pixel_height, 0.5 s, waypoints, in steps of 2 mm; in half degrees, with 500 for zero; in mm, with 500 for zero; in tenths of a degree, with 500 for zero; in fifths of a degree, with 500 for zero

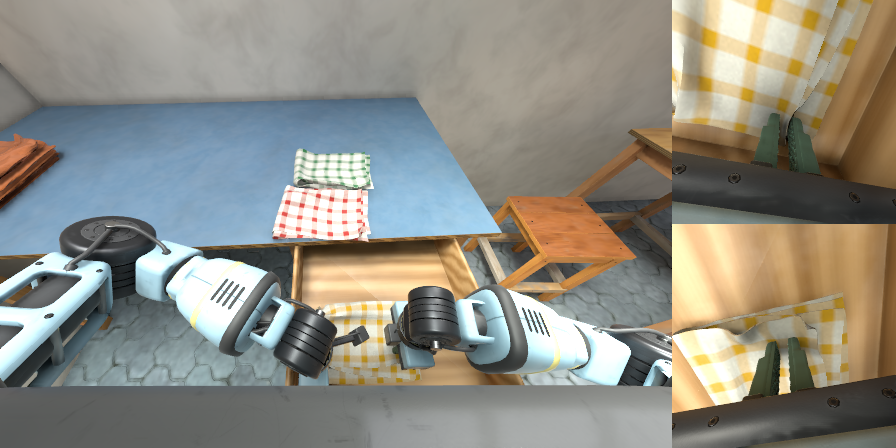R 137 561 99, -5 100 -1, 4 -1 -100, 11. L -35 561 67, 3 100 1, 5 0 -100, 12. Base. Head 0 52. Camera 1250, 0 78 62, 100 0 0

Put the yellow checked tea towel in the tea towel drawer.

R397348343500500500494 L319356344500500500494 E499499
